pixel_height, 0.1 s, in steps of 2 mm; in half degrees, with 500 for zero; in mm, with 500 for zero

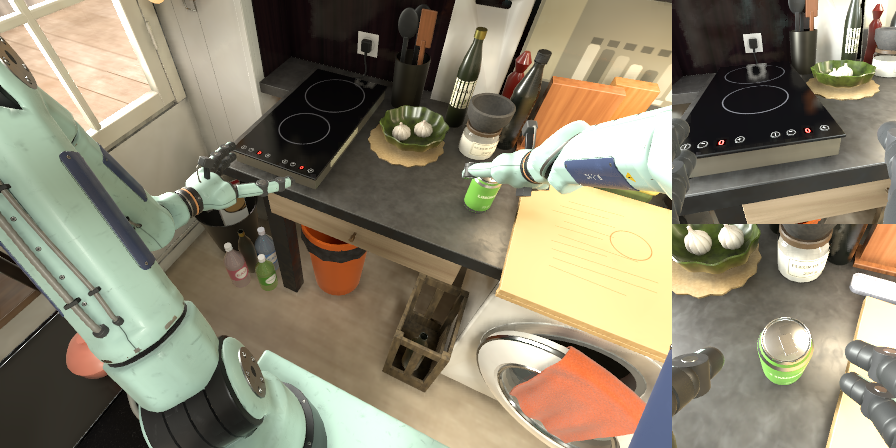R 358 533 568, 8 75 66, 99 1 -12, 102, tips 0 -63 177, 15 61 178, -15 61 178. L -189 554 623, 55 23 80, 82 0 -57, 152, tips 0 92 177, 15 -91 178, -15 -91 178. Camera 1552, 0 78 63, 100 0 0

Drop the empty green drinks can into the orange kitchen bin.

R494178503500500499497t500502500i500497500m500497500 L255166498500500500500m500500500
